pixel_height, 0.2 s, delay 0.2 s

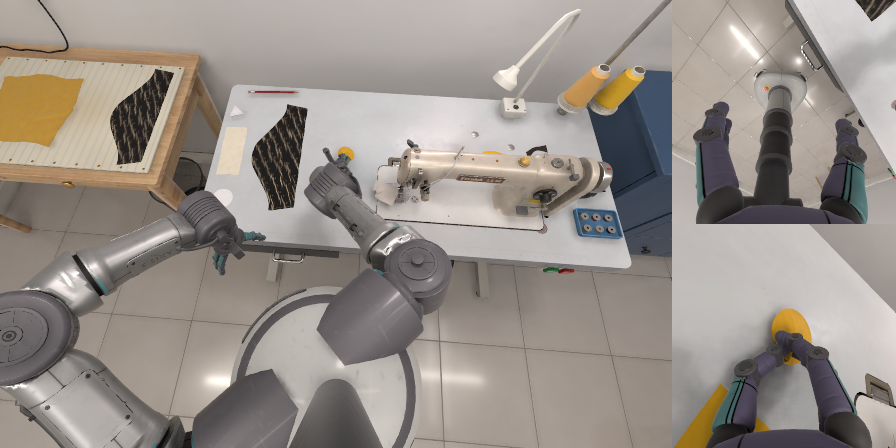R 17 804 543, 17 55 81, 81 -55 21, 0, tips 0 2 95, 8 -2 97, -8 8 98. L -186 580 173, 0 100 0, 76 0 65, 83, tips 0 50 96, 8 -49 97, -8 -49 97. Camera 821, 0 93 37, 100 0 0

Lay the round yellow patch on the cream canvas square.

R341151050511500497500t500509495i500490495m500487495 L240252240
